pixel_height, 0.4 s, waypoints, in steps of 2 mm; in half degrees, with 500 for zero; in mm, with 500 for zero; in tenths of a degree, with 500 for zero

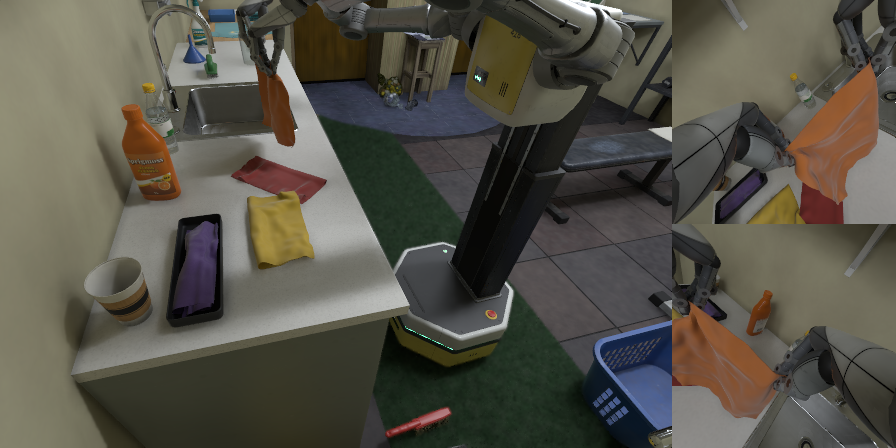R -224 287 1112, 4 99 -14, -86 -3 -51, 0, tips 17 44 134, 28 52 135, 7 54 136, -11 51 131. L -159 288 921, -1 100 0, 100 1 5, 0, tips 17 -44 136, 25 -57 136, 6 -54 135, -11 -51 131. Base. Camera 1505, 2 66 75, 100 -3 0

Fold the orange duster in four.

R256045609t502521491i493488494m499493496 L269067609t503476490i496515494m500504497r500500500 B500500500
